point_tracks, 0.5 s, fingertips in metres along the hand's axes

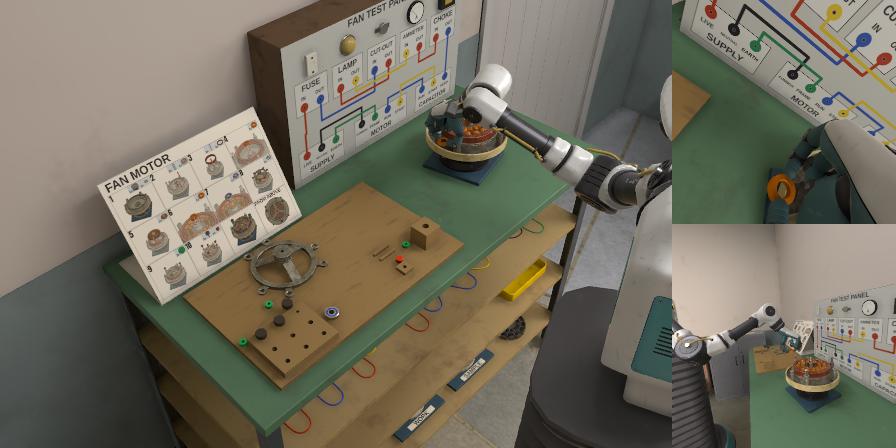R 258 -194 1625, 4 75 66, -64 -49 59, 11, tips 18 28 107, 18 64 108, 6 45 63, -10 42 56, -22 41 51. Base. Camera 1098, -4 -74 -67
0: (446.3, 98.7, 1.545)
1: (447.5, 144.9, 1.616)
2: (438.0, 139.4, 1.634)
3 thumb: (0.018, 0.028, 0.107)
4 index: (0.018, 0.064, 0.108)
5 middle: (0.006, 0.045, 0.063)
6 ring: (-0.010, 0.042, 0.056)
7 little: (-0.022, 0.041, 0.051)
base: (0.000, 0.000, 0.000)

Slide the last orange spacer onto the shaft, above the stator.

0: (467.5, 54.5, 1.553)
1: (464.9, 101.7, 1.627)
2: (461.1, 97.6, 1.641)
3 thumb: (0.018, 0.034, 0.104)
4 index: (0.019, 0.055, 0.105)
6 ring: (-0.011, 0.042, 0.056)
7 little: (-0.021, 0.041, 0.051)
